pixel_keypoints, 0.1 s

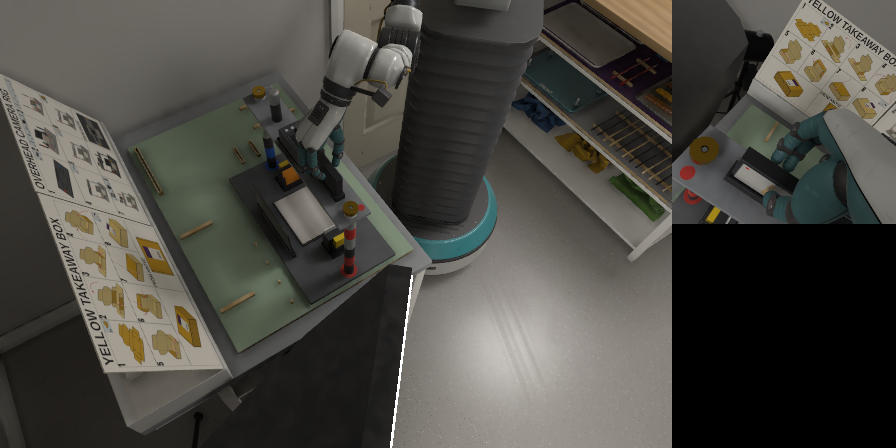R -19 -114 1011, 13 61 78, -78 55 -30, 26, tips 15 26 124, 24 67 125, 7 67 126, -10 41 64, -22 40 57. Base. Camera 1948, -1 -53 -85

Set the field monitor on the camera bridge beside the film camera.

R480344500498406499482421501t500500500i500500501m500500500r500499502l500500502 B500500500
